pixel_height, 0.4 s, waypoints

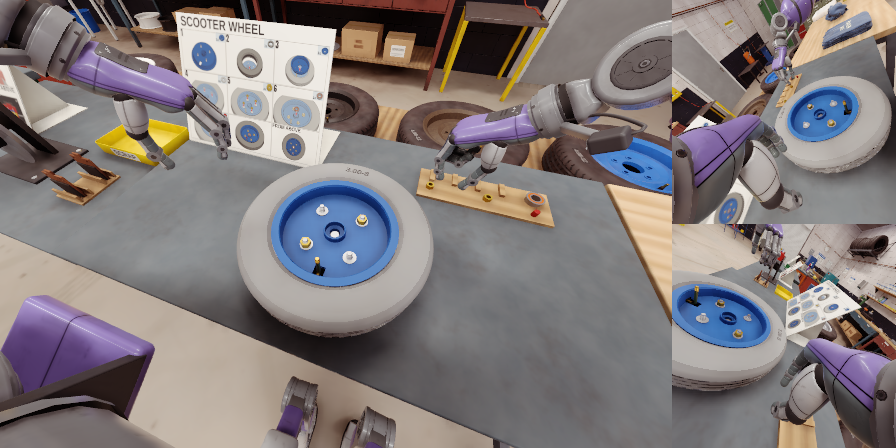R 213 285 306, -3 100 2, -83 -3 56, 14, tips 15 26 124, 16 67 125, 7 43 74, -10 40 66. L -213 214 280, 0 100 0, -93 0 -36, 60, tips 15 -9 124, 21 -85 125, 4 -84 125, -12 -85 122. Base. Head 19 55. Camera 412, 0 81 58, 100 0 0

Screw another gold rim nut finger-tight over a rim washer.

R498181069501479501499t500500500i500500500m500500500r500500500 L193154197500500500501t500500500i500500500m500500500r500501500 B500500500
